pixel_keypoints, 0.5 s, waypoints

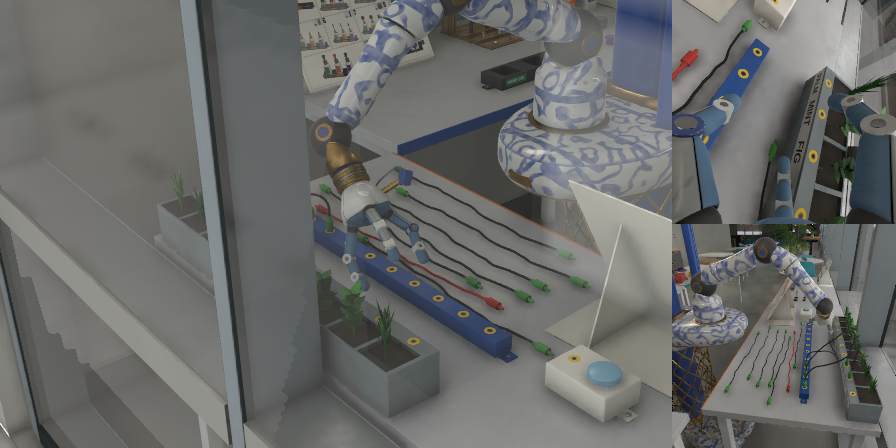R 94 66 1777, 42 86 -30, -81 20 -55, 108, tips 0 -62 147, 54 31 147, -54 31 147. Base. Camera 1013, -5 -88 -47

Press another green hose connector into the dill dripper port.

R525466500593543505517574495t500480500i517510500m483510500 B500500500
